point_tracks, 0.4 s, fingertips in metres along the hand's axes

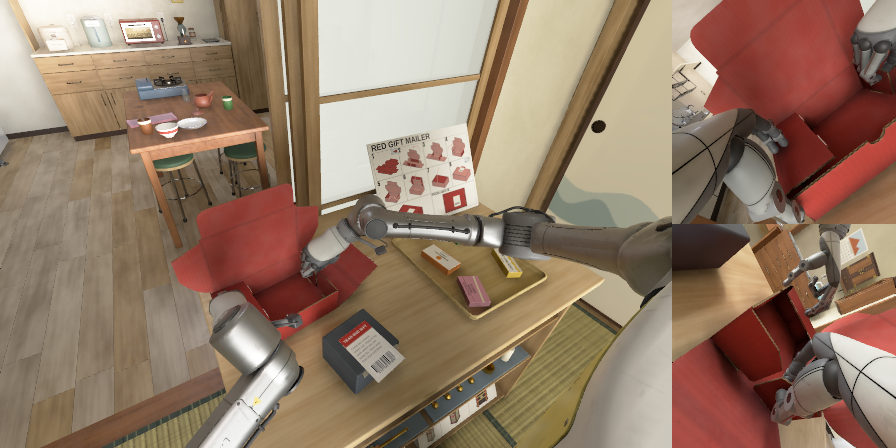R -66 129 863, -37 56 74, -76 28 -59, 0, tips 19 44 122, 20 58 124, 7 48 68, -11 47 60. L -203 219 679, -14 67 73, 51 68 -52, 78, tips 11 -3 134, 26 -98 135, 7 -96 133, -11 -44 71. Base. Camera 667, 1 -80 -60
0: (326.4, 248.8, 0.774)
1: (313.5, 269.7, 0.869)
2: (307.5, 272.4, 0.857)
3 thumb: (0.019, 0.044, 0.122)
4 index: (0.020, 0.058, 0.124)
5 middle: (0.007, 0.048, 0.068)
6 ring: (-0.011, 0.047, 0.060)
10: (233.7, 298.6, 0.591)
11: (247.3, 347.3, 0.654)
12: (230.9, 307.8, 0.705)
13 thumb: (0.011, -0.003, 0.134)
14 index: (0.026, -0.098, 0.135)
15 middle: (0.007, -0.096, 0.133)
16 ring: (-0.011, -0.044, 0.071)
base: (0.000, 0.000, 0.000)

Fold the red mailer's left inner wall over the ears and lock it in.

0: (325.7, 249.8, 0.775)
1: (312.9, 270.7, 0.870)
2: (306.9, 273.5, 0.858)
3 thumb: (0.023, 0.063, 0.112)
4 index: (0.023, 0.041, 0.113)
5 middle: (0.007, 0.048, 0.069)
10: (212.9, 284.6, 0.602)
11: (218.6, 346.3, 0.631)
12: (230.0, 306.7, 0.711)
13 thumb: (0.011, -0.004, 0.134)
14 index: (0.026, -0.097, 0.135)
15 middle: (0.008, -0.099, 0.137)
